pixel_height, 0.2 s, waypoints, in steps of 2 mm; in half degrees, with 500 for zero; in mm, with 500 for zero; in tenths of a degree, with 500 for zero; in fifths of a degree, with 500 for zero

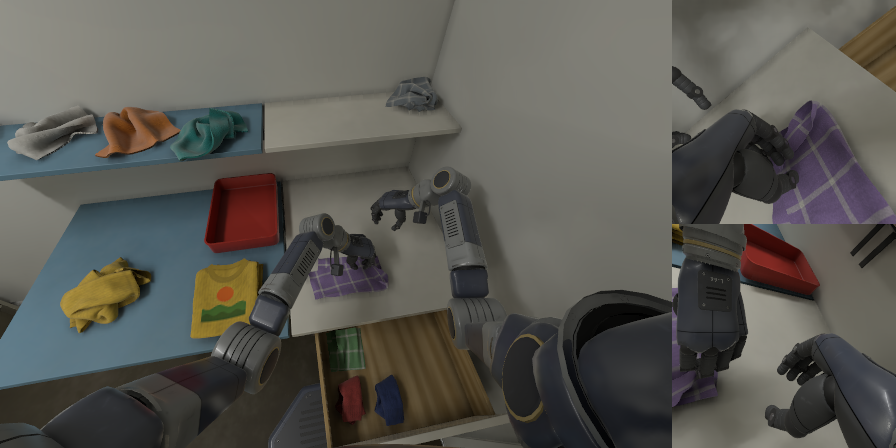R 150 615 477, -5 100 -1, -86 -3 51, 40, tips 15 19 124, 21 74 125, 4 74 125, -12 75 121, -28 76 109. L 73 699 378, 3 100 0, -98 3 -20, 13, tips 15 -33 124, 21 -61 126, 4 -61 125, -13 -61 121, -28 -64 109. Base. Head -10 52. Camera 1491, 0 79 61, 100 0 0

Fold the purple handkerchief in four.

R385222438500500500499t500500500i500500500m500500500r500500500l500501499 L360265394500500502501t500500501i500500500m500500500r500500500l500500500 B500500500
